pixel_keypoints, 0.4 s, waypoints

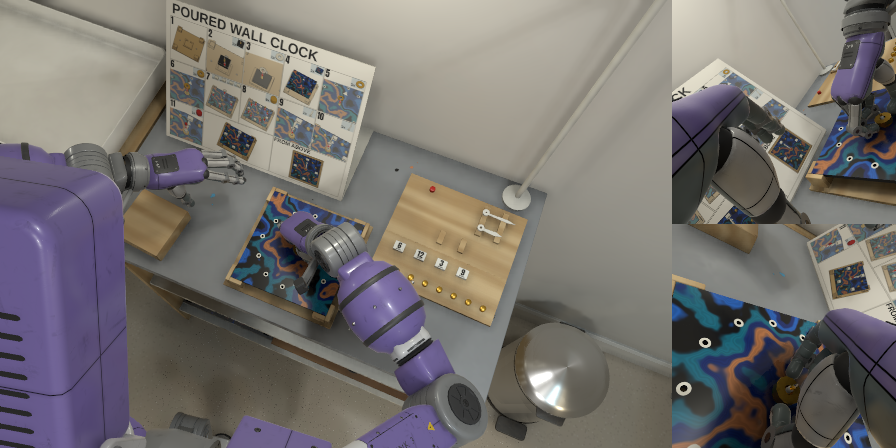R -71 52 1065, 1 39 92, -64 -71 31, 16, tips 17 25 107, 17 68 108, 7 43 71, -10 40 63. L -226 -64 994, 35 25 90, -88 41 23, 96, tips 15 9 124, 21 -102 125, 4 -102 125, -12 -103 122. Base. Camera 1033, 0 -38 -92

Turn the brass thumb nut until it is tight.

R458501499473537504452535494t500500500i500500500m500500502r500501503 L338414500353467500404427500t500500500i499500500m500500500r500500500 B500500500
